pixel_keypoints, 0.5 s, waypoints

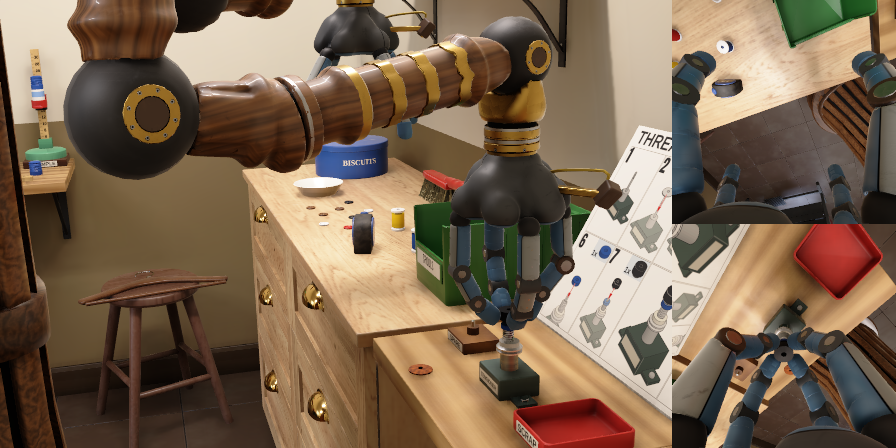R 198 95 975, 4 97 25, -99 7 -12, 22, tips 0 -21 179, 20 -1 180, 0 20 180, -20 0 180. L 37 -163 1365, 4 97 25, 60 18 -78, 195, tips 0 110 179, 110 0 179, 0 -110 179, -110 0 179. Camera 444, -4 -97 -25

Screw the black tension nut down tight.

R672472500679627489663620512t500514492i477500486m500479487r523499486 L520233500566356500483339500
